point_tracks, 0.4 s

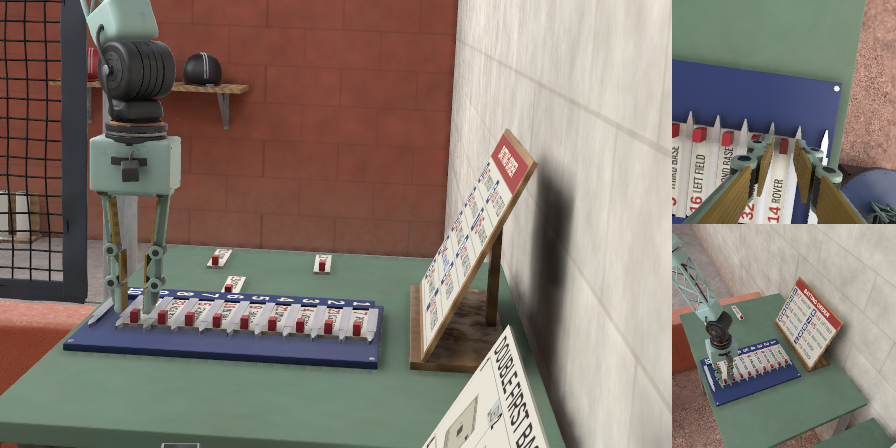R -303 108 1632, -4 98 20, -100 -6 6, 30. Camera 489, 4 -98 -19
0: (134.8, 216.6, 1.608)
1: (150.6, 295.5, 1.630)
2: (118.0, 293.6, 1.633)

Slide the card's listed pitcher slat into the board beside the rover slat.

0: (148.7, 198.3, 1.631)
1: (164.3, 276.4, 1.653)
2: (132.0, 274.6, 1.656)
